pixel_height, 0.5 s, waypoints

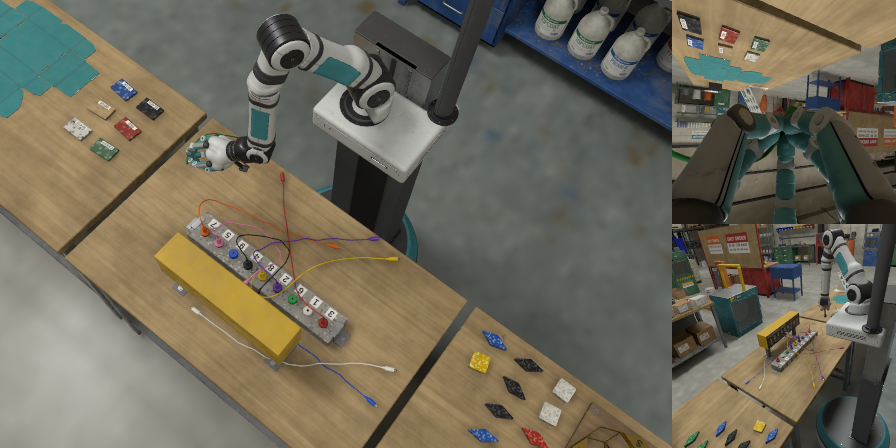R -329 1676 999, -82 53 20, -54 -64 -54, 8, tips 0 -12 145, 9 -4 144, 6 9 144, -6 12 144, -11 -6 144. Base. Camera 1965, 5 90 42, 100 -6 0

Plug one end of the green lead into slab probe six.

R204195277516453497492t500503498i496502498m497495497r502493496l505504497 B500500500
